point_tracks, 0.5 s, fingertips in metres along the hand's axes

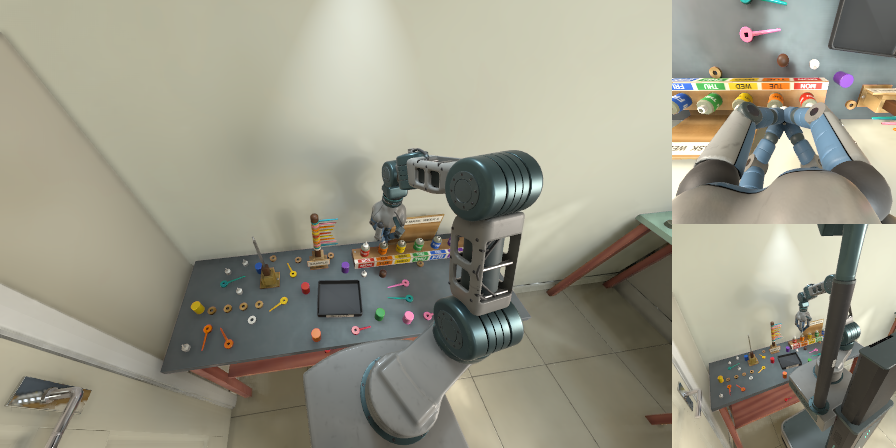R 166 41 821, 0 68 73, -79 -45 41, 1, tips 0 -9 156, 10 0 158, 0 11 157, -10 0 158. Base. Camera 788, 0 -68 -73
0: (388.5, 209.8, 0.733)
1: (385.3, 236.1, 0.817)
2: (380.1, 233.3, 0.826)
3 thumb: (0.000, -0.009, 0.156)
4 index: (0.010, 0.000, 0.158)
5 middle: (0.000, 0.011, 0.157)
6 ring: (-0.010, 0.000, 0.158)
base: (0.000, 0.000, 0.000)

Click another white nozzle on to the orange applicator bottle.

0: (392.2, 205.3, 0.747)
1: (388.7, 231.4, 0.832)
2: (383.7, 228.8, 0.840)
3 thumb: (0.000, 0.011, 0.143)
4 index: (-0.026, 0.001, 0.130)
5 middle: (0.000, -0.023, 0.131)
6 ring: (0.026, 0.001, 0.130)
